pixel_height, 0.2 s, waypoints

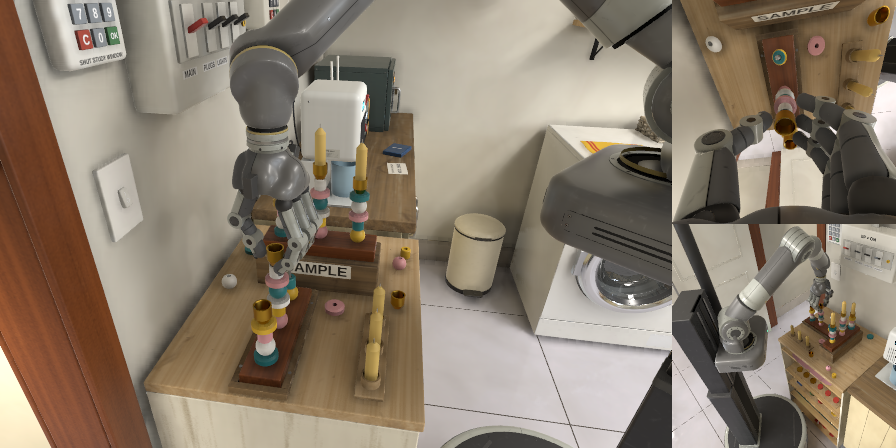R -94 372 582, 0 100 0, 94 0 -34, 31, tips 0 -28 176, 30 25 178, 0 26 178, -30 25 178. Base. Camera 564, 1 48 87, 100 -2 0

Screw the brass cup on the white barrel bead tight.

R273248192500500500493t500503500i500497500m500498500r500497500 B500500500
